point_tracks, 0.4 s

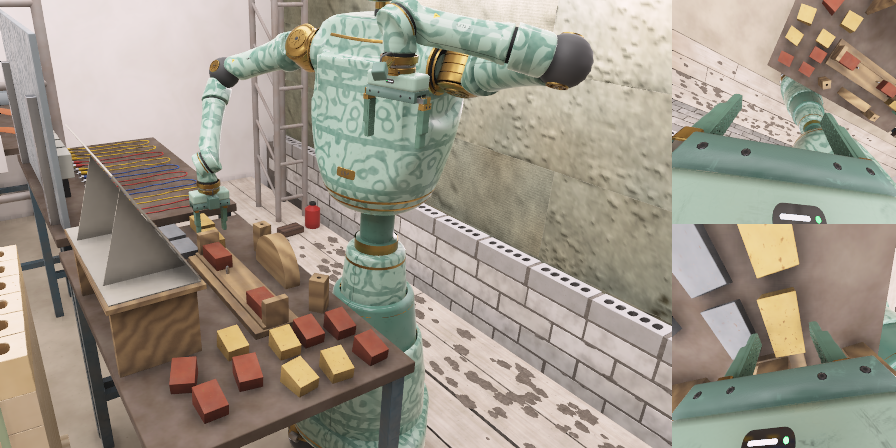R -380 11 1756, -2 91 41, 87 -18 46, 68. L 111 -170 1107, -3 91 41, -75 -29 60, 110. Base. Camera 800, 2 -91 -41
0: (208.0, 189.9, 1.707)
1: (196.5, 229.4, 1.735)
2: (224.4, 224.1, 1.776)
10: (397.3, 71.1, 1.058)
11: (366.5, 128.2, 1.146)
12: (421.0, 141.6, 1.068)
base: (0.000, 0.000, 0.000)

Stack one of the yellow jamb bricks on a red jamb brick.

0: (209.0, 196.1, 1.714)
1: (197.5, 235.3, 1.743)
2: (225.3, 229.9, 1.783)
10: (397.2, 71.1, 1.059)
11: (366.5, 128.2, 1.146)
12: (420.9, 141.6, 1.068)
base: (0.000, 0.000, 0.001)
